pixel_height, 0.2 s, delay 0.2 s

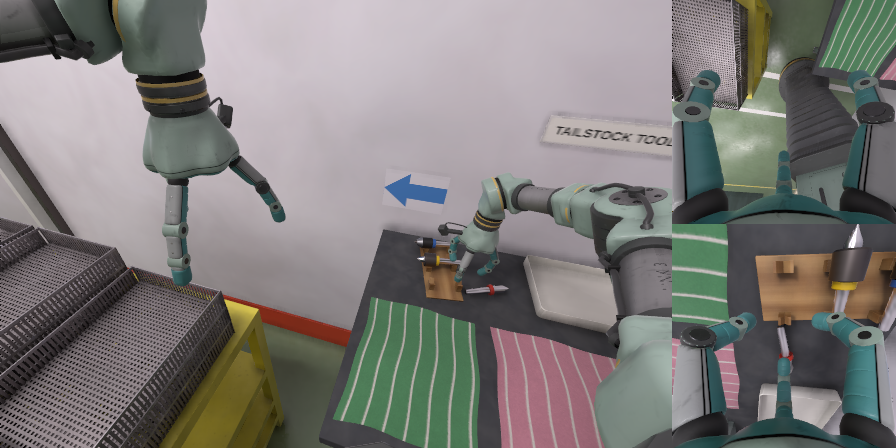R 351 579 573, -6 100 1, 63 3 78, 71, tips 0 -44 147, 38 22 147, -38 22 147. L -154 238 307, 1 100 0, 92 0 39, 142, tips 0 82 147, 71 -41 147, -71 -41 147. Base. Camera 670, 0 60 80, 100 -1 0

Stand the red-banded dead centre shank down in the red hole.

R467268091500500501501t500500500i500500500m501500500 L221227434500500501500 B437425542
